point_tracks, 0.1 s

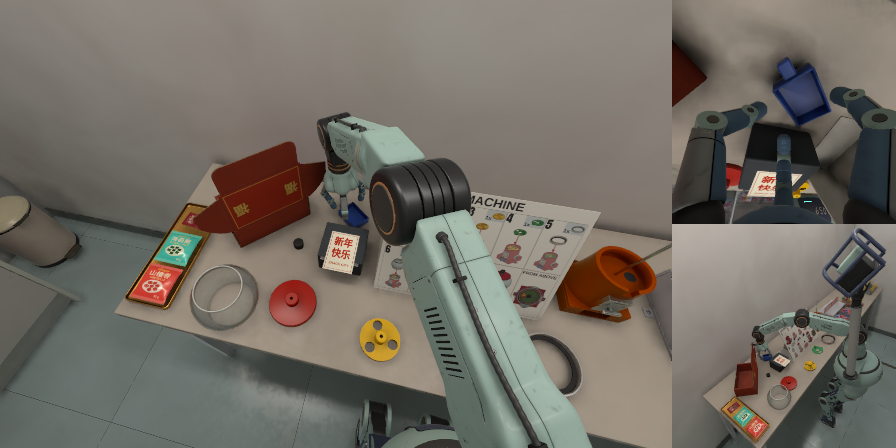R 22 -49 843, 8 64 76, 91 26 -32, 67, tips 0 -31 147, 56 32 146, -26 15 146. Base. Camera 736, 0 -56 -83
0: (339.5, 175.1, 0.751)
1: (329.1, 202.9, 0.857)
2: (356.2, 210.2, 0.828)
3: (0.000, -0.031, 0.147)
4: (0.056, 0.032, 0.146)
5: (-0.026, 0.015, 0.146)
base: (0.000, 0.000, 0.000)

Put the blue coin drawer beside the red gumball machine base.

0: (339.5, 175.1, 0.751)
1: (328.3, 202.7, 0.857)
2: (357.0, 210.4, 0.828)
3: (0.000, -0.030, 0.147)
4: (0.063, 0.036, 0.147)
